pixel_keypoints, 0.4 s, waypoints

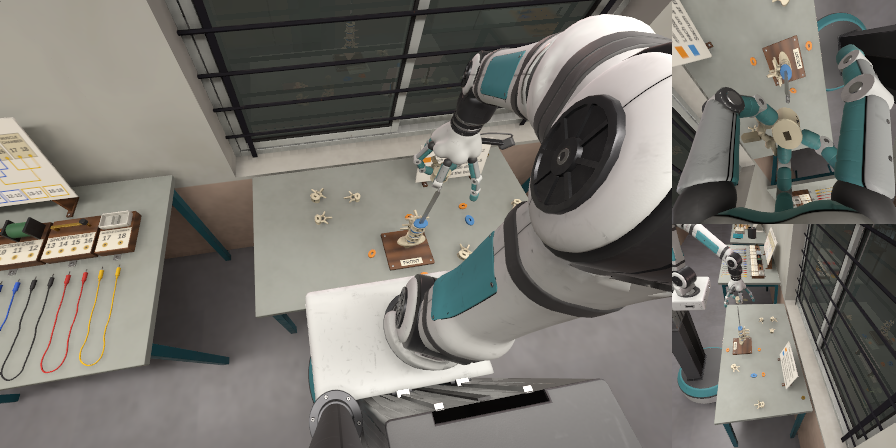R 255 -122 683, 0 48 88, -89 40 -22, 36, tips 0 -25 133, 89 -29 145, 16 22 133, -15 22 133, -89 -29 145. Base. Camera 981, 0 -48 -88

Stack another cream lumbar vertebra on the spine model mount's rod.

R623386539610432531598442535t500505497i500500500m497497498r504497498l499500500 B500500500
